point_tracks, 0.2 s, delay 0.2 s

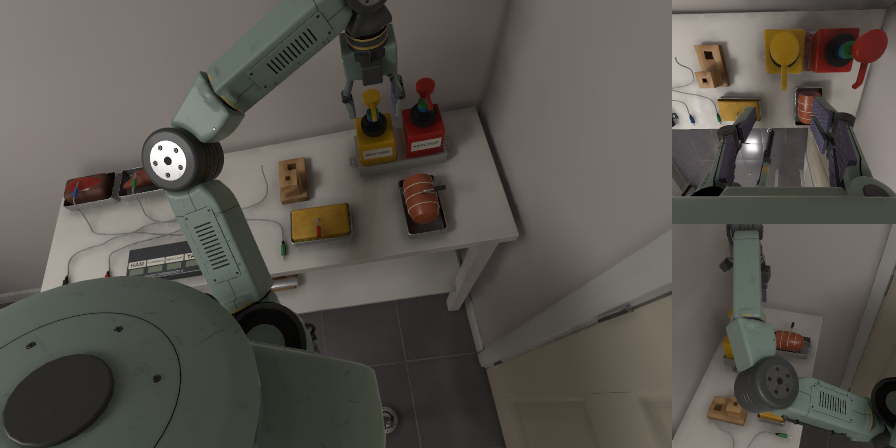R 70 -219 716, 15 42 90, 98 -14 -10, 70. Base. Camera 837, -16 -41 -90
0: (367.7, 52.6, 0.608)
1: (348.9, 109.2, 0.720)
2: (396.9, 100.9, 0.711)
base: (0.000, 0.000, 0.000)

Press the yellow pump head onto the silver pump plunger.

done
